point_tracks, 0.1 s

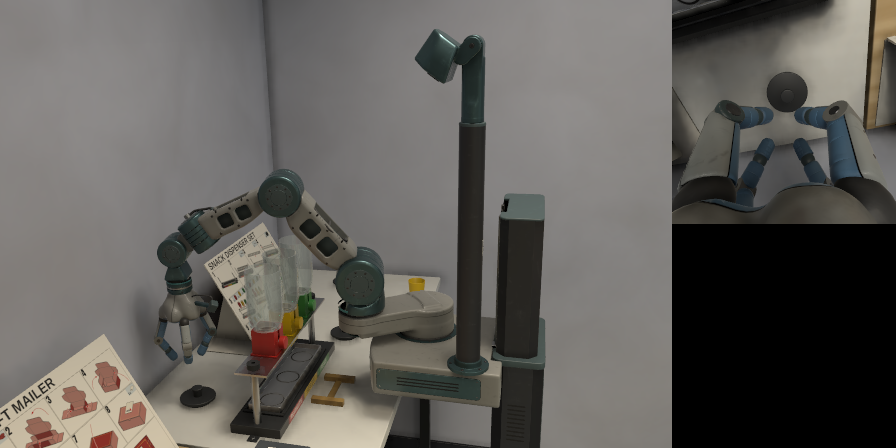R -364 311 1597, 4 96 27, -96 12 -26, 46, tips 0 -32 157, 32 0 158, 0 32 158, -32 0 158. Base. Camera 851, -4 -96 -28
0: (180.9, 304.7, 1.565)
1: (199.8, 348.0, 1.606)
2: (172.5, 352.5, 1.589)
3: (0.000, -0.032, 0.157)
4: (0.032, 0.000, 0.158)
5: (0.000, 0.032, 0.158)
6: (-0.032, 0.000, 0.158)
base: (0.000, 0.000, 0.000)

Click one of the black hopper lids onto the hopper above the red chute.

0: (184.8, 318.0, 1.563)
1: (203.5, 361.1, 1.604)
2: (175.8, 365.5, 1.587)
3: (0.000, -0.033, 0.157)
5: (0.000, 0.033, 0.158)
